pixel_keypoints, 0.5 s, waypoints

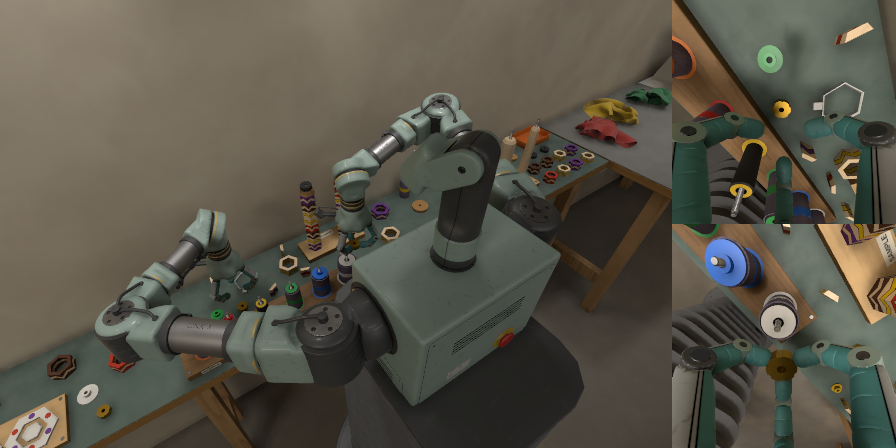R 53 60 1049, 7 72 69, 62 -57 53, 25, tips 0 -23 132, 17 9 132, -17 9 132. L -275 178 1045, 8 72 69, -51 -57 65, 45, tips 0 31 133, 26 -15 133, -26 -15 133. Base. Camera 924, -7 -72 -69

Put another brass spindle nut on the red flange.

R498493483501547486503534483t500506497i494496496m507494495 L387554502395586499402606504t500500500i500500500m499500500 B500500500
